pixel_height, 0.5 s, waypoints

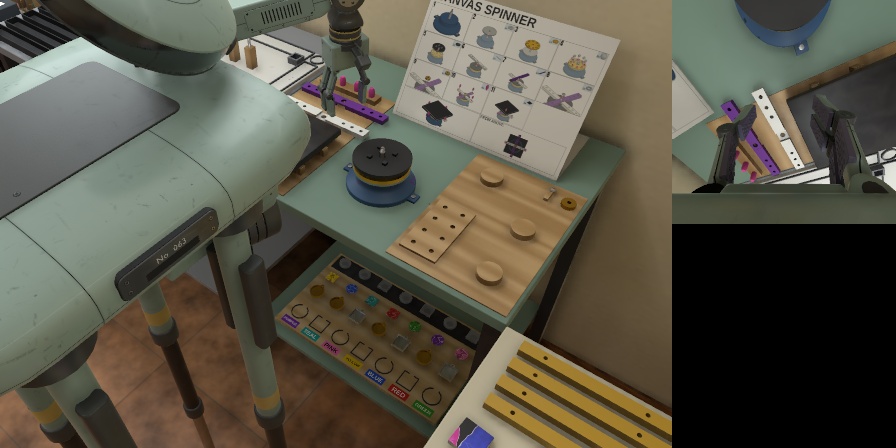R 11 718 1088, 0 100 -1, -88 0 -47, 70. Base. Camera 836, -1 71 70, 100 1 0

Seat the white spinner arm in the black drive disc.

R338101099500491500500 B500500500
